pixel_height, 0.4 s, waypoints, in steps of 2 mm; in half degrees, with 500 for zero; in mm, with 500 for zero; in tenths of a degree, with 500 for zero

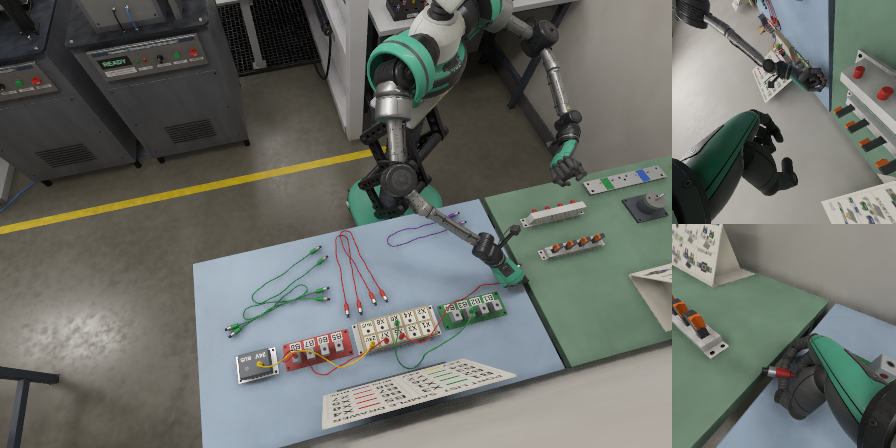R 569 1168 428, 43 86 27, 54 0 -84, 2, tips 16 34 106, 21 57 109, 7 45 63, -10 42 57, -21 40 52. L 732 966 648, 42 17 -89, 90 -1 43, 15, tips 17 -26 106, 18 -67 107, 6 -43 74, -10 -40 66, -21 -39 60. Base. Camera 2021, -3 88 47, 100 3 0

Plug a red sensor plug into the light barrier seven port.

R518267446500500500498t502506497i499492496m500500500r500501499l500502499 L575183528500500500501i500499500m500500501r500500500l500500500 B500500500
